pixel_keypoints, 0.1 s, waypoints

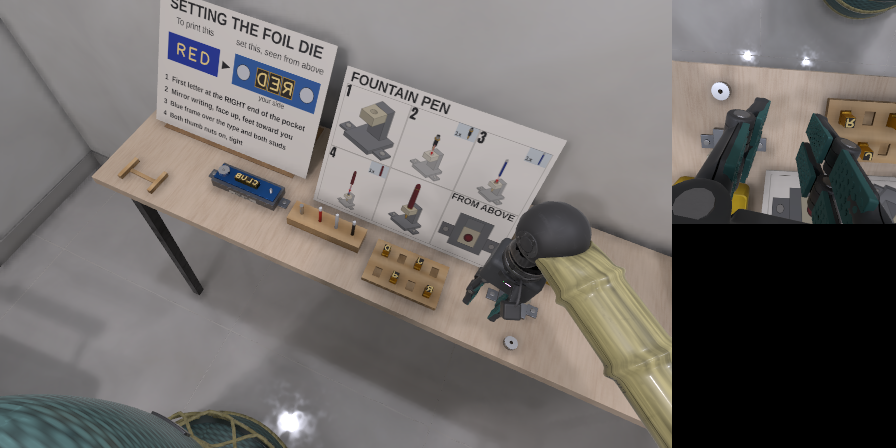R 267 131 739, -5 51 86, -80 -54 27, 38. Base. Camera 801, 5 -51 -86

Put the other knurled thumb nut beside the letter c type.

R717620517699665518668643511 B500500500
